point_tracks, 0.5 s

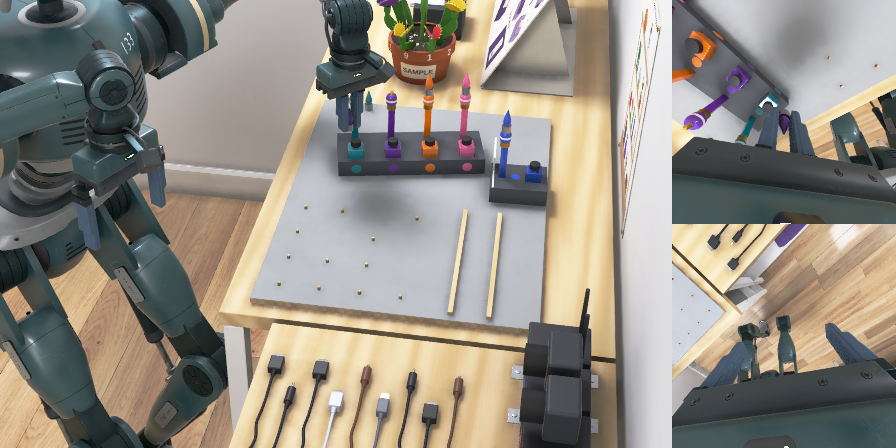R -281 -8 1497, 1 81 59, -60 48 -64, 110. L 24 -182 1993, 0 80 60, -84 32 -43, 16. Base. Camera 1967, -1 -81 -59
0: (113.6, 140.7, 1.426)
1: (159.1, 194.6, 1.538)
2: (88.6, 240.6, 1.455)
10: (348.9, 61.0, 1.921)
11: (340.1, 123.7, 1.985)
12: (356.9, 118.0, 2.000)
base: (0.000, 0.000, 0.000)

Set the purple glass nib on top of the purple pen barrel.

0: (113.7, 140.7, 1.426)
1: (159.2, 194.6, 1.538)
2: (88.7, 240.6, 1.455)
10: (371.5, 28.2, 1.941)
11: (365.5, 92.3, 2.002)
12: (375.3, 85.0, 2.023)
